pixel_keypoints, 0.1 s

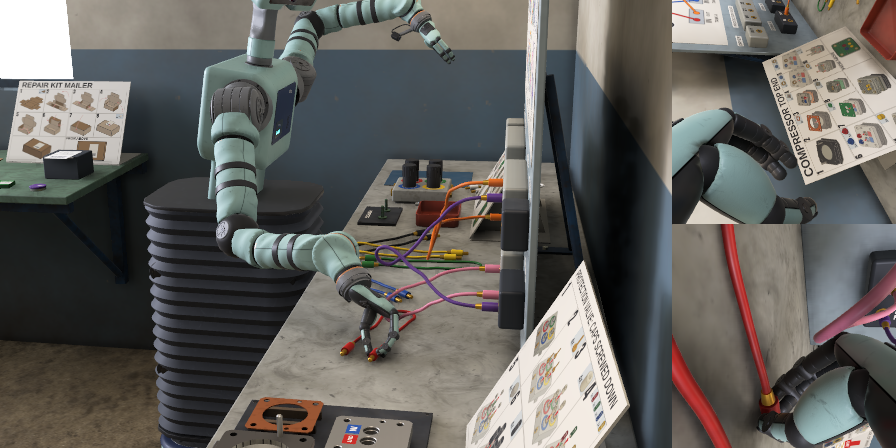R 70 217 1570, -13 91 -38, 92 -3 -38, 8, tips 12 27 104, 16 49 105, 3 48 105. L 314 -467 2574, 62 72 31, -16 -27 95, 27, tips 13 -19 104, 18 -59 105, 3 -59 105. Base. Camera 659, -2 -96 -28

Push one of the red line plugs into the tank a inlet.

R547589500534686499544686501t502519493i500486494m500494498 L584203500607251501612254498t500501500i500500500m500500500 B500500500
